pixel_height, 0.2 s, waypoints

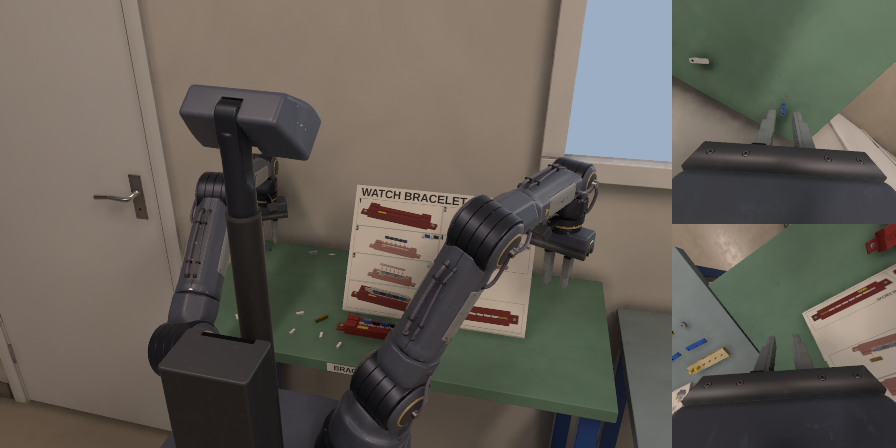R 422 706 1072, 0 100 0, -76 0 66, 23. L -215 852 1536, -1 100 5, -97 0 -24, 23. Base. Camera 887, -2 47 88, 100 3 0

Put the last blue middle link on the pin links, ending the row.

R555278180 L268241026
